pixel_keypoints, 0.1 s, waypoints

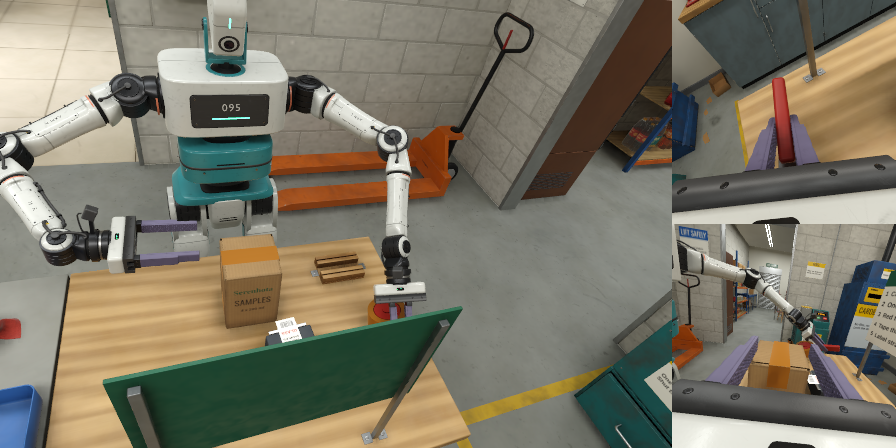R -327 38 934, 93 -4 35, 28 70 -66, 84. L 173 319 1044, 6 99 -12, -100 6 -1, 22. Base. Camera 1793, 17 -72 -67

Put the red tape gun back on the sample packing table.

R299527499356499500358548500 L561618499563689507571686509 B500500500
